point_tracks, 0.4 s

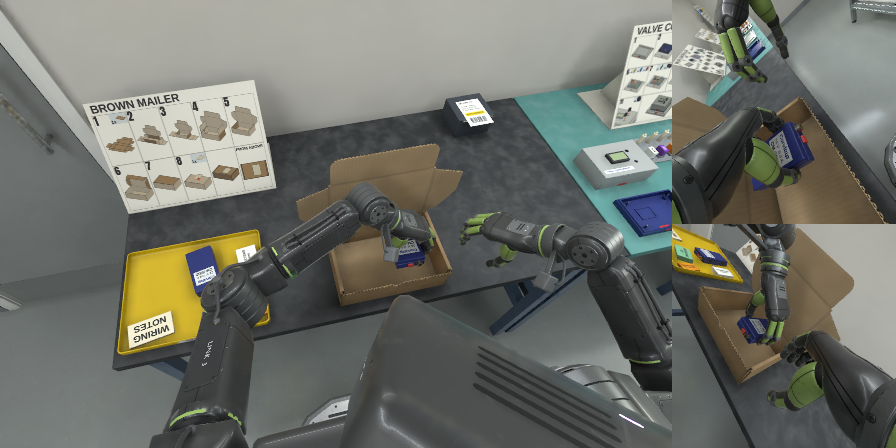R 305 58 781, -16 44 89, -70 -69 21, 56, tips 15 11 125, 21 82 126, 4 82 125, -13 82 121, -27 85 109. L 166 64 849, 0 55 83, -98 17 -11, 61, tips 15 -9 124, 24 -84 125, 6 -85 125, -10 -43 56, -22 -42 51. Base. Camera 848, -1 -54 -84
0: (510.2, 225.8, 0.674)
1: (491.1, 262.4, 0.773)
2: (463.6, 237.6, 0.788)
3: (0.015, 0.011, 0.125)
4: (0.021, 0.082, 0.126)
5: (0.004, 0.082, 0.125)
6: (-0.013, 0.082, 0.121)
7: (-0.027, 0.085, 0.109)
10: (415.3, 221.9, 0.750)
11: (389.4, 253.8, 0.845)
12: (422.5, 247.5, 0.854)
13: (0.015, -0.009, 0.124)
14: (0.024, -0.084, 0.125)
15: (0.006, -0.085, 0.125)
16: (-0.010, -0.043, 0.056)
17: (-0.022, -0.042, 0.051)
base: (0.000, 0.000, 0.000)

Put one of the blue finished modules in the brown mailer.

0: (509.7, 225.9, 0.674)
1: (490.7, 262.4, 0.772)
2: (463.3, 237.7, 0.788)
7: (-0.027, 0.086, 0.109)
10: (415.1, 234.2, 0.801)
11: (393.7, 262.0, 0.898)
12: (419.3, 256.9, 0.905)
13: (0.016, -0.031, 0.122)
14: (0.023, -0.075, 0.125)
15: (0.007, -0.074, 0.123)
17: (-0.021, -0.041, 0.052)
